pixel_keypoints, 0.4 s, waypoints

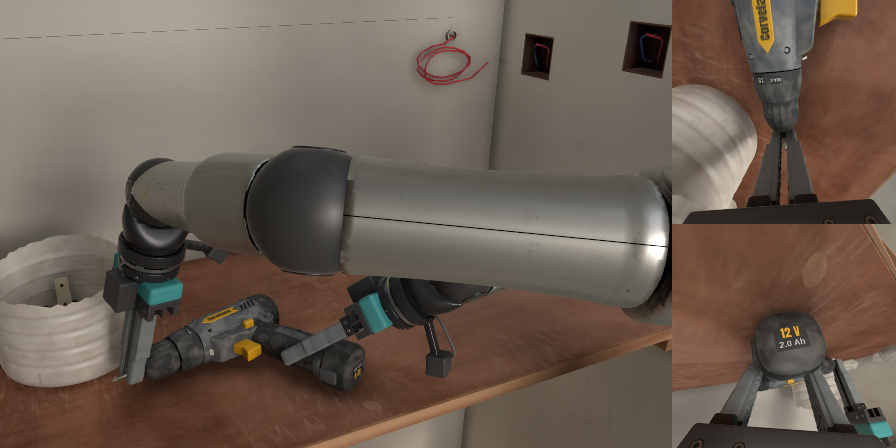R -38 154 798, -75 46 47, -50 6 -86, 46. L -236 167 753, -26 87 41, 67 47 -57, 6. Camera 1251, 0 -92 -39

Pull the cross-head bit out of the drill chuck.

R547626502481676496458692507 L292595479281733482272717478
